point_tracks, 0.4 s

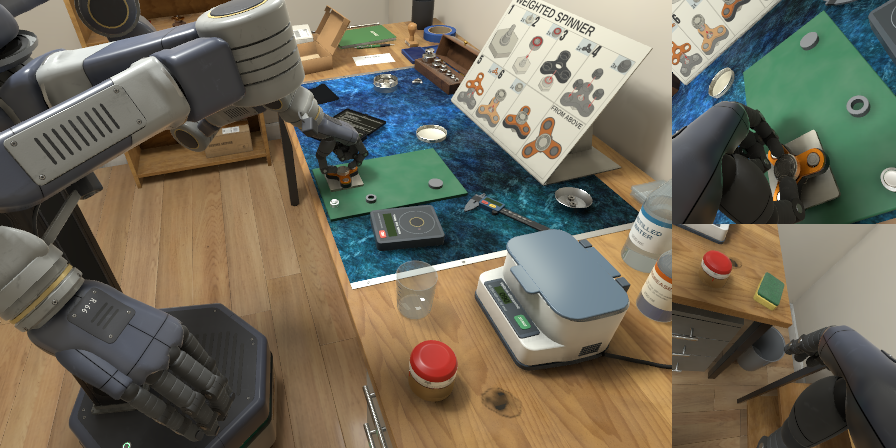R -164 157 457, 5 76 65, 96 14 -23, 96, tips 15 -12 123, 21 106 124, 4 106 125, -13 107 122, -28 104 102. L 15 -113 1006, 5 76 65, -94 26 -23, 12, tips 17 -27 106, 17 -66 108, 7 -43 73, -10 -40 64, -22 -39 58. Base. Camera 594, -5 -76 -65
0: (125.4, 304.7, 0.379)
1: (115.7, 372.0, 0.470)
2: (221.0, 397.4, 0.444)
3: (0.015, -0.012, 0.123)
4: (0.021, 0.106, 0.124)
5: (0.004, 0.106, 0.125)
6: (-0.013, 0.107, 0.122)
7: (-0.028, 0.104, 0.102)
10: (339.2, 119.8, 0.929)
11: (334.8, 172.2, 1.002)
12: (348.8, 168.7, 1.010)
13: (0.017, -0.027, 0.106)
14: (0.017, -0.066, 0.108)
15: (0.007, -0.043, 0.073)
16: (-0.010, -0.040, 0.064)
17: (-0.022, -0.039, 0.058)
base: (0.000, 0.000, 0.000)

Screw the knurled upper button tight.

10: (340.0, 120.7, 0.929)
11: (337.7, 170.3, 1.010)
12: (346.5, 171.8, 1.004)
13: (0.018, -0.033, 0.104)
14: (0.019, -0.059, 0.106)
15: (0.007, -0.043, 0.069)
16: (-0.010, -0.040, 0.061)
17: (-0.021, -0.039, 0.054)
